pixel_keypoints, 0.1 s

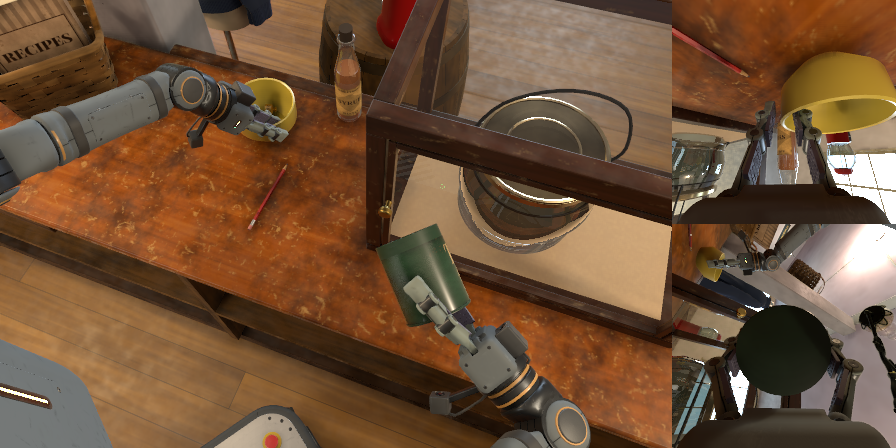R 109 73 665, -64 -75 17, -31 5 -95, 82. L -118 -185 1014, 56 13 82, -45 -79 42, 23. Camera 878, -5 -45 -89

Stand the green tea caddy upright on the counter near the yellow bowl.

R650697500590577494579593508 L393327501431339504444373497
